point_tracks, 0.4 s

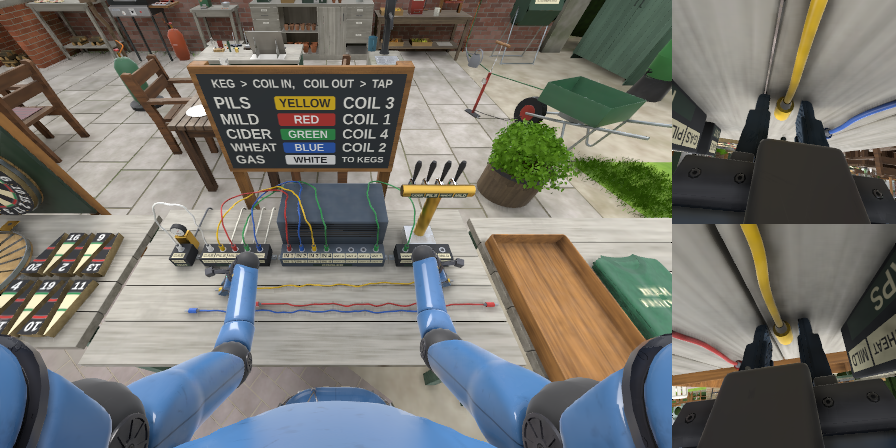R 423 217 934, 60 49 64, -4 -77 63, 29. L -424 245 911, -61 53 59, 5 77 -64, 29. Base. Head 0 50. Camera 877, 0 -64 -77
0: (433.1, 267.0, 0.858)
1: (445.4, 284.4, 0.919)
2: (441.4, 272.9, 0.950)
10: (234.9, 274.6, 0.840)
11: (222.0, 293.5, 0.895)
12: (225.2, 281.4, 0.927)
base: (0.000, 0.000, 0.000)
head: (-0.001, 0.880)

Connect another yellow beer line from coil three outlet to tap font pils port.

0: (433.0, 267.1, 0.858)
1: (444.2, 281.0, 0.928)
2: (442.5, 276.2, 0.941)
10: (234.8, 274.6, 0.840)
11: (222.9, 289.8, 0.905)
12: (224.2, 284.9, 0.918)
head: (0.000, 0.880)
